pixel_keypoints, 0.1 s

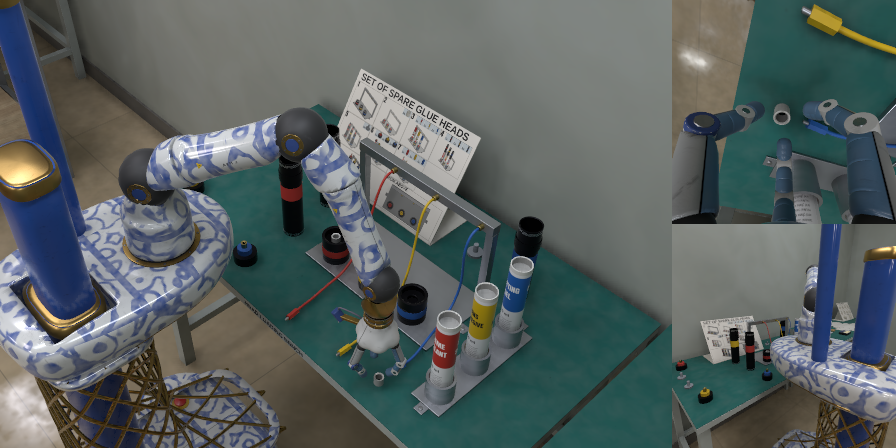R 84 297 1682, 0 74 68, 84 -37 40, 46, tips 0 -31 147, 27 15 147, -26 16 147. Base. Camera 2132, 0 -73 -68

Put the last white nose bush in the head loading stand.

R541653500527718501550699499t500501500i499500500m501499500
